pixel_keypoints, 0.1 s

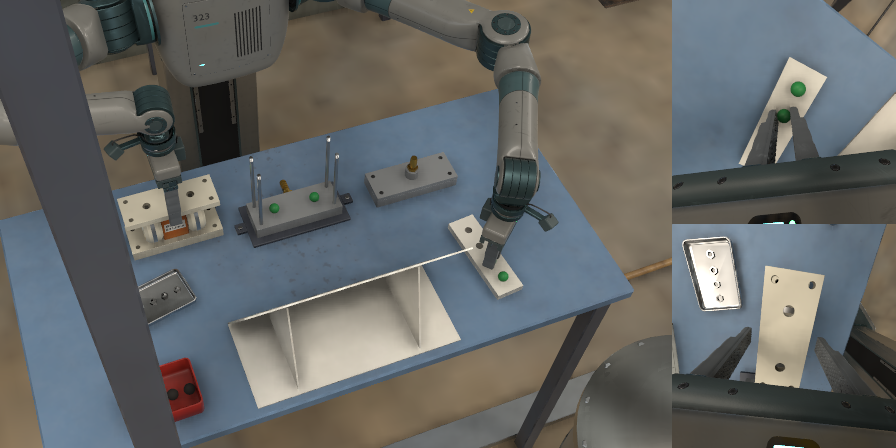R -337 -50 1782, -4 59 81, -36 -76 54, 98. L 322 69 1834, -4 59 81, -48 70 -53, 19. Base. Camera 2420, 3 -59 -81

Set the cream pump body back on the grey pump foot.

R327412508341502508326437507 L665497500651557502656541499 B500500500
